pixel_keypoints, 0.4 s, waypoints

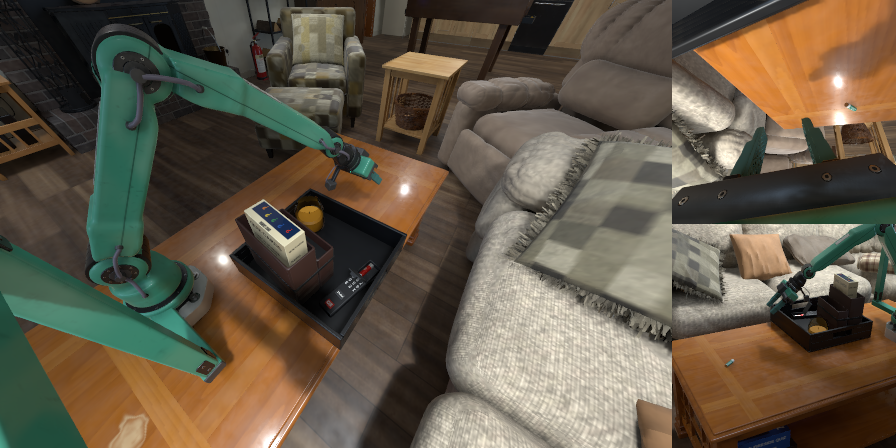R 109 -145 704, 57 21 79, -69 -40 60, 47. Camera 584, 0 -66 -75

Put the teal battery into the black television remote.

R515381686537404680522398664
